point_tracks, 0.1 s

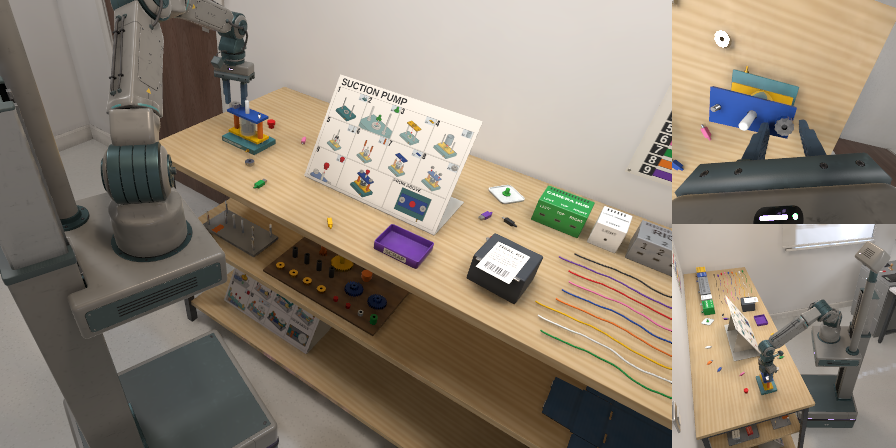R -308 -380 1460, -7 79 61, -96 -22 17, 42. Base. Camera 751, 7 -78 -62
0: (232.8, 60.9, 1.387)
1: (244.2, 101.6, 1.454)
2: (225.8, 98.0, 1.465)
base: (0.000, 0.000, 0.000)

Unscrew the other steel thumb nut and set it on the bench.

0: (233.1, 63.9, 1.392)
1: (244.6, 104.3, 1.460)
2: (226.1, 100.7, 1.470)
